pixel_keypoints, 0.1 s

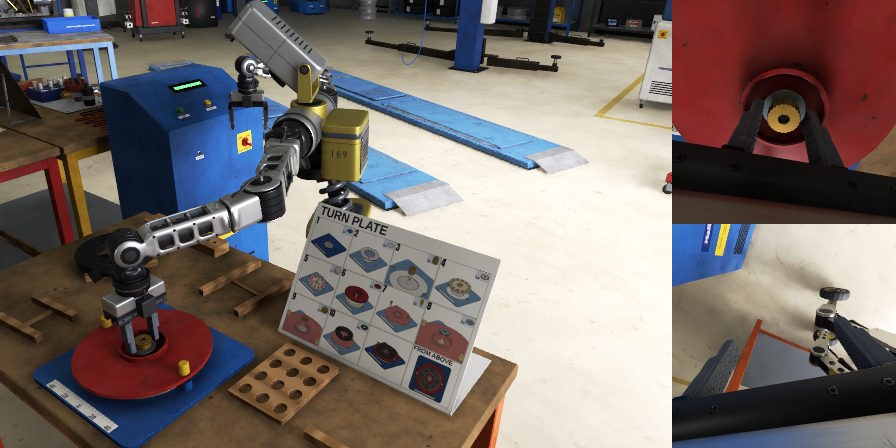R -307 -348 2038, -2 89 45, 100 -1 6, 104. L -385 230 1144, -1 89 45, 59 -36 72, 43. Base. Camera 793, 1 -89 -45

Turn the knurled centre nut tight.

R411302500 L298595500313656504300686495 B500500500
